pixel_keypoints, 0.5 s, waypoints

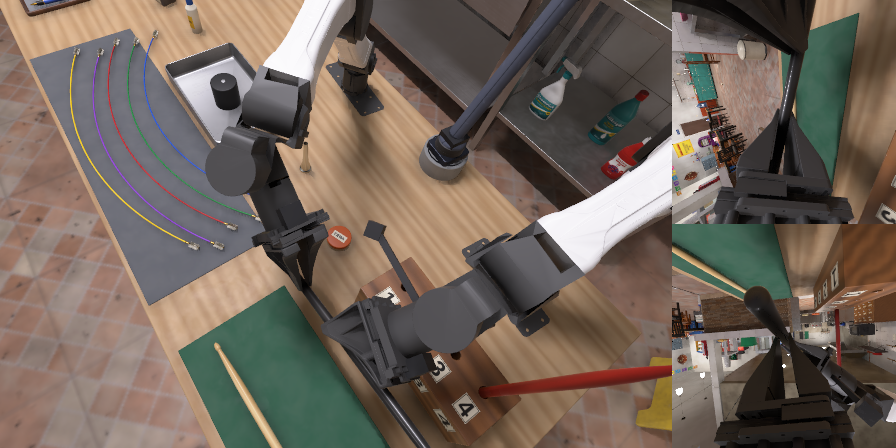R -49 84 534, 38 92 11, 83 -40 39, 13. L -5 139 492, -79 48 39, 55 26 79, 13. Camera 1471, 8 -46 -88

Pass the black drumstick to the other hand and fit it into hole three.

R433472502447599491484569514 L571598501501651497489651504
